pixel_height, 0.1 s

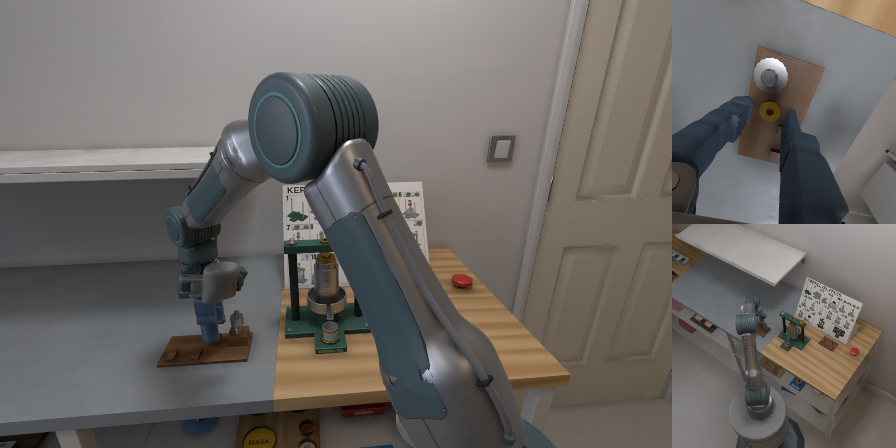R -262 467 607, 0 100 1, 10 1 -100, 40. Base. Camera 515, 0 35 94, 100 1 0

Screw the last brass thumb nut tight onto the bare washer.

R211334045 B500500500
